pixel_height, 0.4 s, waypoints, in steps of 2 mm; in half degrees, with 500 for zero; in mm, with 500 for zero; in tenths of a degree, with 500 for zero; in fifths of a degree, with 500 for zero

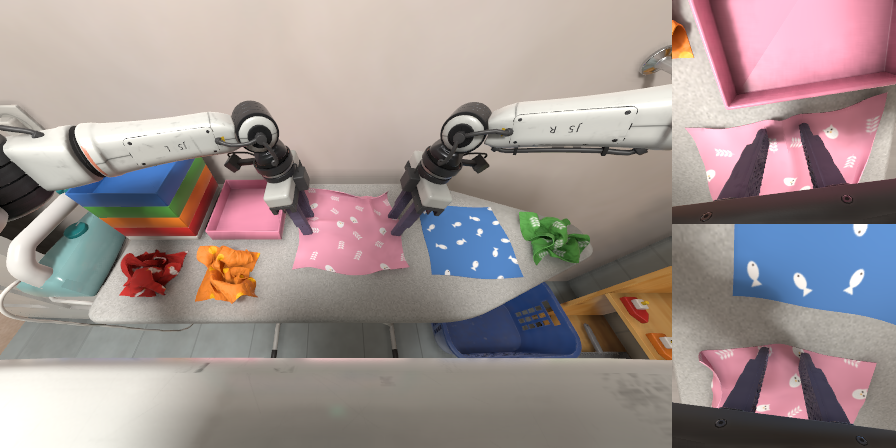R 147 451 321, -21 98 0, 1 0 -100, 40. L -71 451 324, 21 98 0, 0 0 100, 41. Base. Head 0 55. Camera 1346, 0 82 58, 100 0 0

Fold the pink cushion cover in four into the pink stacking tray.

R394222446499500500490 L305222445500500501488 B500500500 E500500
